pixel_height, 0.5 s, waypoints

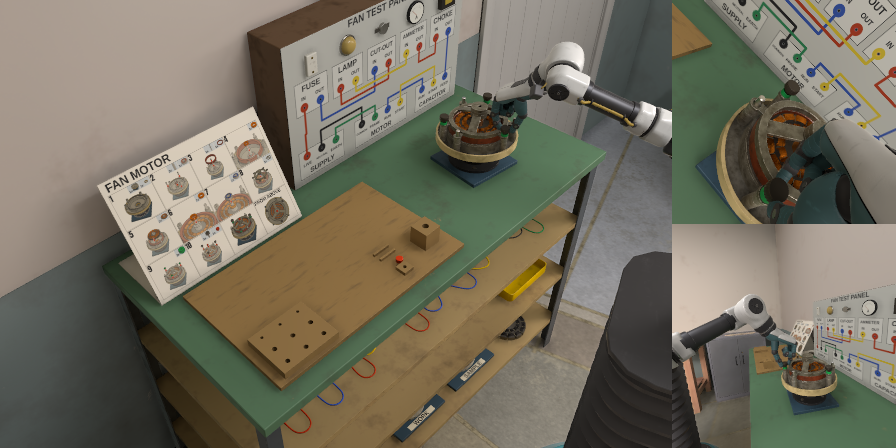R 375 942 1376, 0 100 0, -82 0 58, 6, tips 13 33 123, 16 63 125, 6 44 69, -10 40 61, -21 39 55. Base. Camera 1098, -3 67 74, 100 4 0

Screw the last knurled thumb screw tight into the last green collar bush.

R505126156500595501494t507531486i505469485m500500495r500501496l500501497 B500500500
